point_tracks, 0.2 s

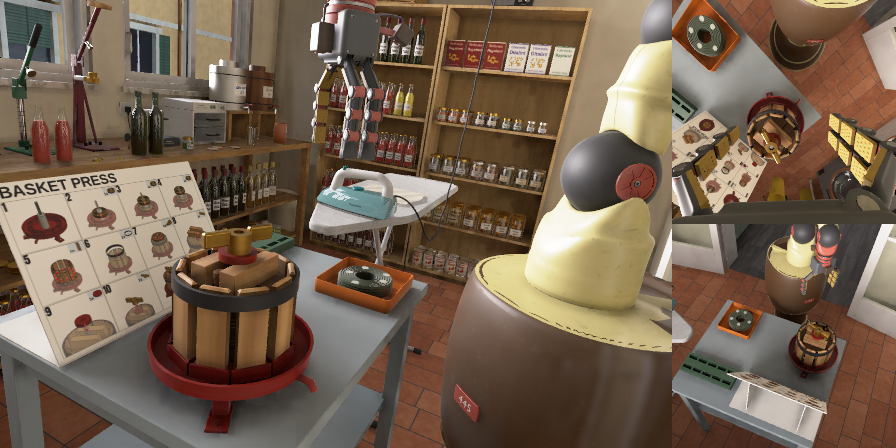R -1 -105 631, -11 95 29, 38 31 -87, 132. Base. Camera 460, 11 -95 -29
0: (344.1, 61.1, 0.597)
1: (316.5, 142.0, 0.697)
2: (356.8, 159.0, 0.565)
base: (0.000, 0.000, 0.000)

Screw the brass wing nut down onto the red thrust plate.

done
